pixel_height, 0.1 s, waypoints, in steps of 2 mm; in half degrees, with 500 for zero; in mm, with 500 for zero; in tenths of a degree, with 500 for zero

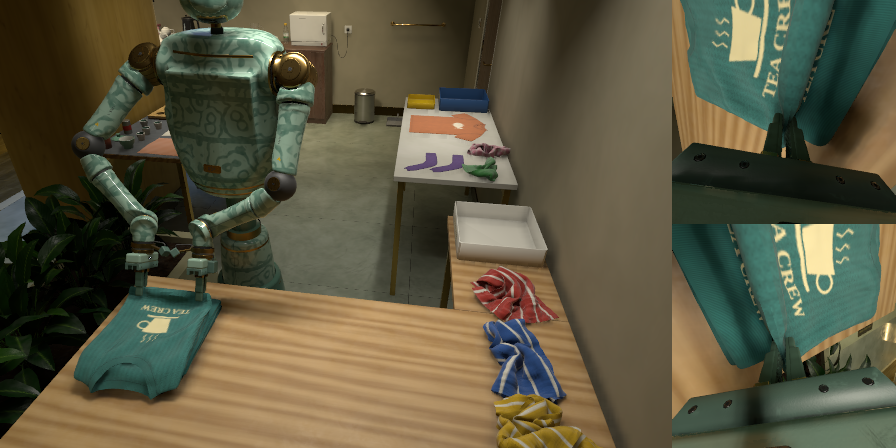R -609 912 1121, -6 87 -49, -12 -50 -86, 7. L -418 914 1096, -6 87 -49, 12 49 86, 7. Base. Camera 1801, 0 51 86, 100 0 0

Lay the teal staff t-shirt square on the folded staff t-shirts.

R143290440503500500498 L202295439505500500497 B500500500
